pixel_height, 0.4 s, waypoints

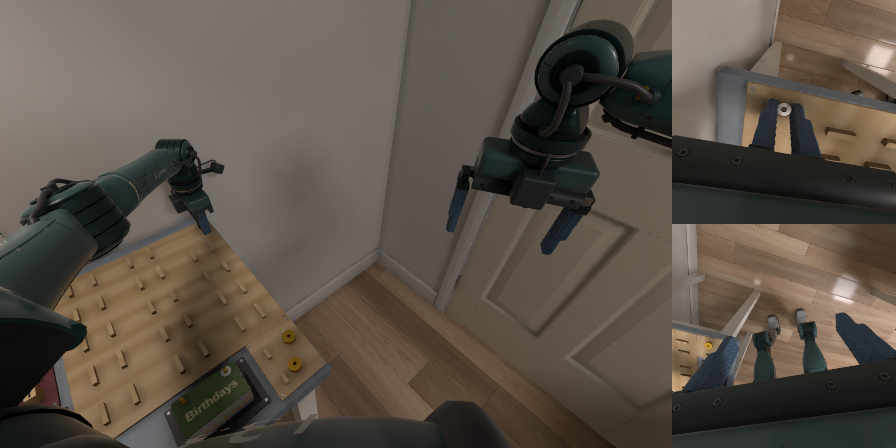R 219 294 299, 0 100 0, 94 0 -34, 110. L -336 546 577, 0 100 0, 65 0 -76, 15. Base. Head 20 43. Camera 558, 0 68 73, 100 0 0

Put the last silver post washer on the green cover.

R500228270 L203225015500499501495 B500500500 E499500
